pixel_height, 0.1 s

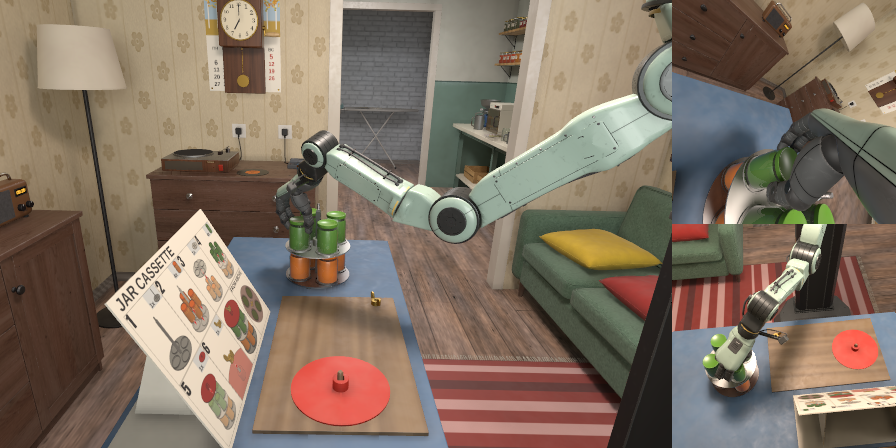R -91 396 1111, 18 96 19, -72 0 70, 49, tips 19 21 149, 31 90 150, 8 89 150, -14 52 68. Base. Camera 563, 1 33 94, 100 -2 0

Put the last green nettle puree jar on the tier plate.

R298224168500500500485t501524494i498486498m500488497r500500500 B500500500
